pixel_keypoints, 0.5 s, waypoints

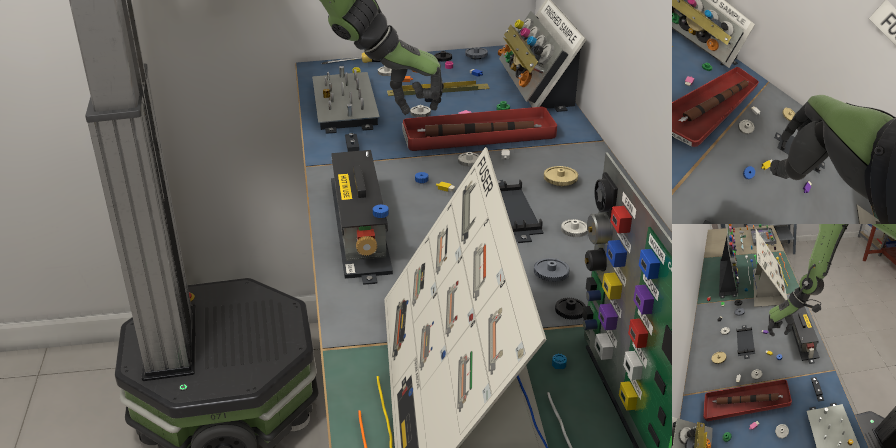R 154 -218 1608, 12 83 55, 99 -15 1, 22, tips 15 21 124, 15 72 125, 6 43 74, -10 40 66. Base. Camera 843, -6 -84 -53

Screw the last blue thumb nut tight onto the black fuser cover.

R579330544571417542595411542t500500500i500500500m500500500r500500500 B500500500
